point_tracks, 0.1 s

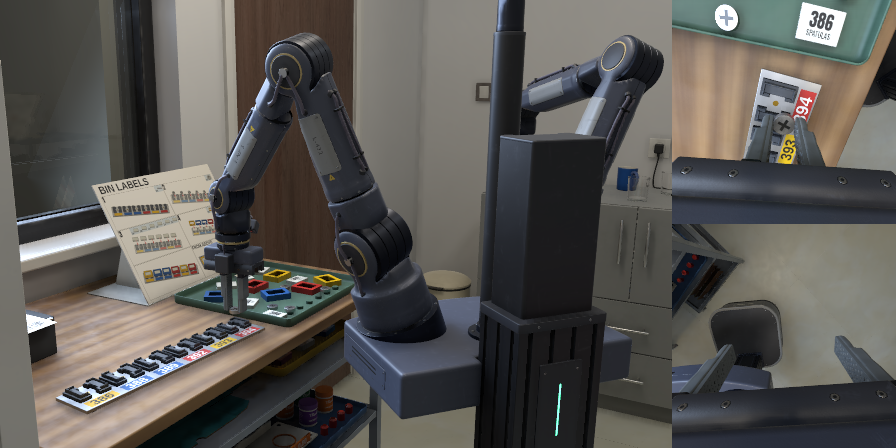R 433 -61 1652, 0 98 22, 94 -7 34, 110. L -202 162 1381, 0 98 22, 92 9 -39, 23. Base. Camera 523, 0 -98 -22
0: (518.3, 147.6, 1.626)
1: (491.9, 199.2, 1.630)
2: (538.0, 196.0, 1.674)
10: (232.4, 245.8, 1.355)
11: (243.5, 305.1, 1.373)
12: (225.3, 302.3, 1.389)
base: (0.000, 0.000, 0.000)

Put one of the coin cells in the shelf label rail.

0: (518.3, 147.6, 1.626)
1: (491.9, 199.2, 1.630)
2: (537.9, 196.0, 1.674)
10: (209.4, 252.1, 1.308)
11: (218.8, 313.3, 1.326)
12: (204.5, 310.3, 1.342)
